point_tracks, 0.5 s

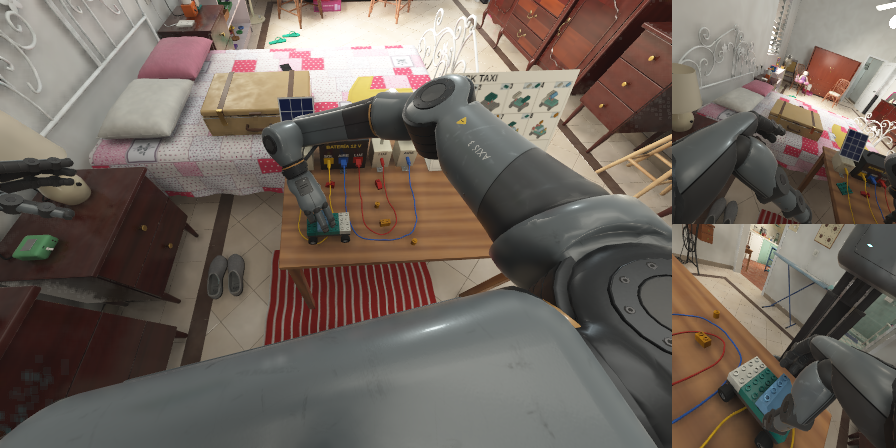R -37 -28 647, 17 49 86, 39 76 -51, 68, tips 17 4 124, 27 89 125, 6 89 124, -13 40 66. L -473 -61 398, 70 -6 71, 51 74 -44, 96, tips 17 13 122, 29 -106 123, 6 -107 125, -18 -107 121. Camera 639, 0 -50 -86
0: (310.5, 186.6, 0.544)
1: (316.3, 201.8, 0.669)
2: (327.7, 225.3, 0.624)
3: (0.017, 0.004, 0.124)
4: (0.027, 0.089, 0.125)
5: (0.006, 0.089, 0.124)
6: (-0.013, 0.040, 0.066)
10: (-74.4, 183.7, 0.313)
11: (61.7, 212.0, 0.373)
12: (62.3, 166.9, 0.424)
13: (0.017, 0.013, 0.122)
14: (0.029, -0.106, 0.123)
15: (0.006, -0.107, 0.125)
16: (-0.018, -0.107, 0.121)

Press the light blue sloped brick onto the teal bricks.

0: (310.6, 186.7, 0.544)
1: (318.8, 207.0, 0.659)
2: (325.0, 219.7, 0.634)
3: (0.017, 0.023, 0.124)
4: (0.025, 0.065, 0.125)
5: (0.006, 0.066, 0.124)
10: (-74.2, 183.8, 0.313)
11: (61.7, 212.1, 0.373)
12: (62.4, 167.0, 0.424)
